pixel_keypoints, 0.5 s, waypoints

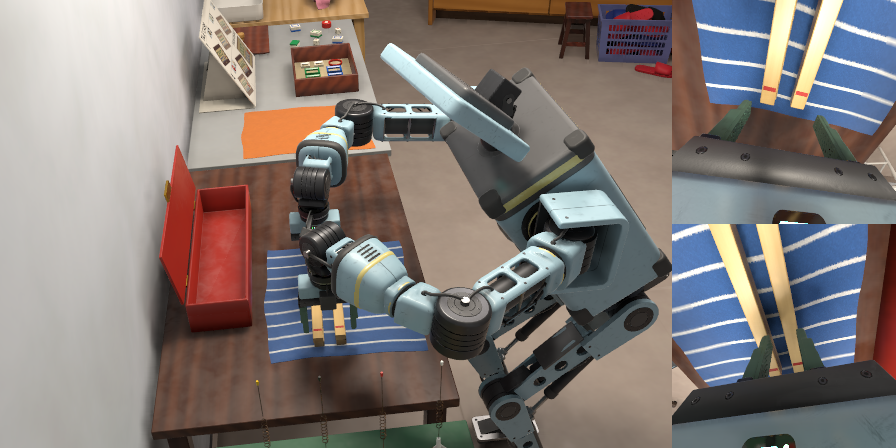R -43 80 1758, 4 81 58, -100 7 -3, 35. L -13 207 1571, 6 81 58, 100 -9 3, 87. Base. Camera 1154, -5 -81 -59

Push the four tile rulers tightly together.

R482480539507538538463543538 L489587534518648533468655533 B500500500
